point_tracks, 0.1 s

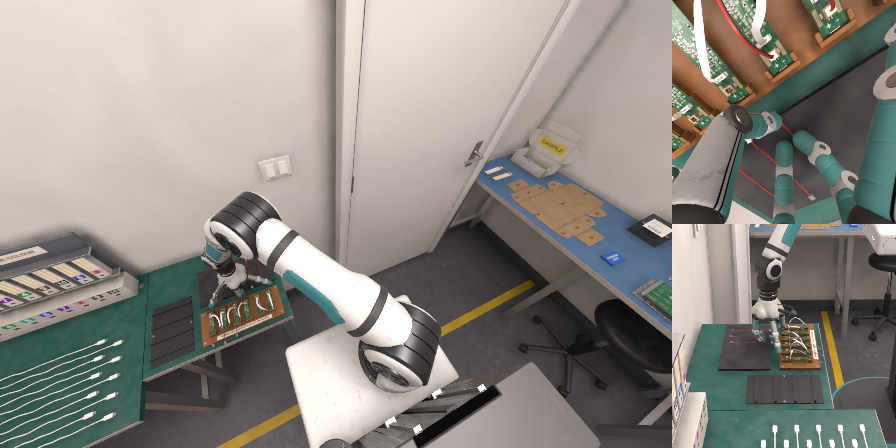R -388 256 956, -1 61 79, -41 -72 55, 19, tips 0 -17 146, 113 -36 129, 10 14 147, -10 15 147, -113 -37 129. Base. Camera 1731, 0 -63 -77
0: (229.6, 272.7, 0.861)
1: (240.5, 290.1, 0.945)
2: (238.7, 281.7, 0.967)
3: (0.000, -0.017, 0.146)
4: (0.113, -0.036, 0.129)
5: (0.010, 0.014, 0.147)
6: (-0.010, 0.015, 0.147)
7: (-0.113, -0.037, 0.129)
base: (0.000, 0.000, 0.000)

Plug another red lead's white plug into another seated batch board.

0: (229.8, 273.2, 0.863)
1: (240.8, 290.6, 0.947)
2: (239.0, 282.1, 0.969)
3: (0.000, -0.018, 0.147)
6: (-0.011, 0.014, 0.147)
